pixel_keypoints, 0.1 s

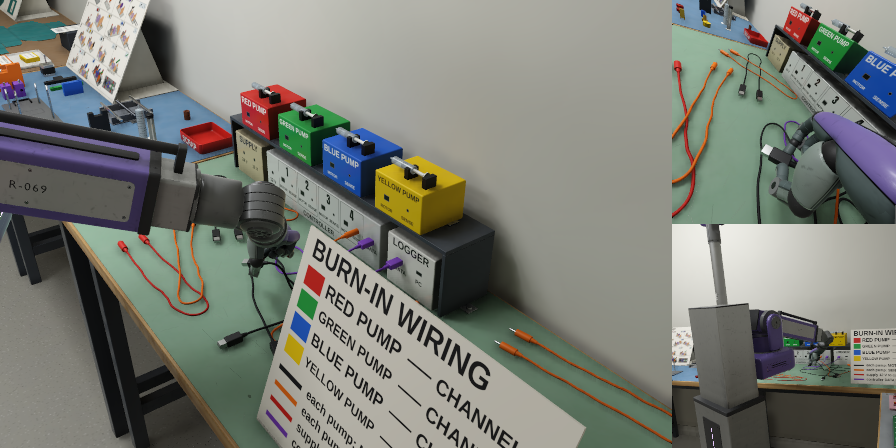R -135 78 1195, -19 81 56, 24 -51 82, 0, tips 18 35 105, 19 59 104, 7 32 69, -8 29 64, -17 31 56. Base. Camera 1530, -1 -86 -51

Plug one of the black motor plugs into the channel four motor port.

R443474510430556513436548512t503519487i505481486r499500499l501500501
